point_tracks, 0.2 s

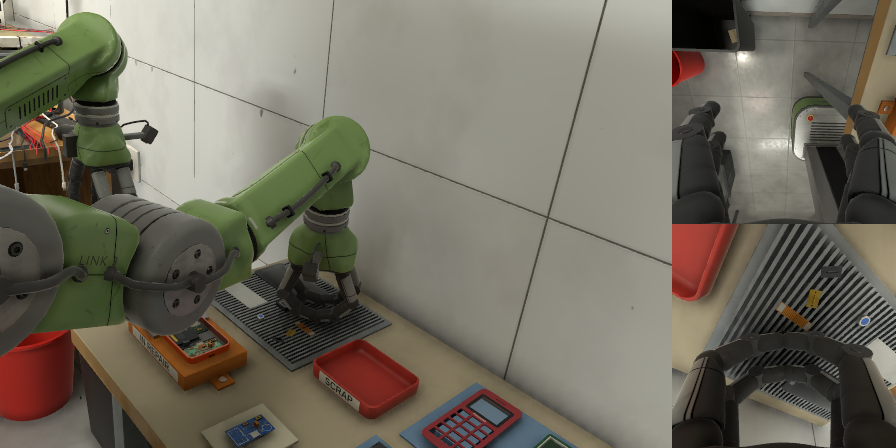R -26 128 832, -9 86 50, -98 -16 11, 0, tips 18 -6 131, 18 6 131, -18 5 130, -18 -5 130. L -358 -11 888, -10 91 40, 67 36 -65, 126, tips 18 74 147, 18 -74 147, -18 -74 147, -18 74 147. Base. Camera 1205, 10 -91 -40
0: (323.0, 241.0, 0.773)
1: (323.5, 312.7, 0.831)
2: (310.0, 310.2, 0.833)
3: (0.018, -0.006, 0.131)
4: (0.018, 0.006, 0.131)
5: (-0.018, 0.005, 0.130)
6: (-0.018, -0.005, 0.130)
10: (98.1, 140.5, 0.840)
11: (123.8, 233.2, 0.841)
12: (84.5, 200.1, 0.936)
13: (0.018, 0.074, 0.147)
14: (0.018, -0.074, 0.147)
15: (-0.018, -0.074, 0.147)
16: (-0.018, 0.074, 0.147)
base: (0.000, 0.000, 0.000)

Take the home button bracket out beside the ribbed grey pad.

0: (321.8, 243.9, 0.773)
1: (322.8, 314.9, 0.832)
2: (309.3, 312.5, 0.834)
3: (0.018, 0.001, 0.126)
4: (0.018, -0.007, 0.123)
5: (-0.018, -0.006, 0.124)
6: (-0.018, 0.005, 0.124)
10: (97.6, 140.3, 0.840)
11: (123.4, 233.1, 0.841)
12: (84.1, 199.9, 0.935)
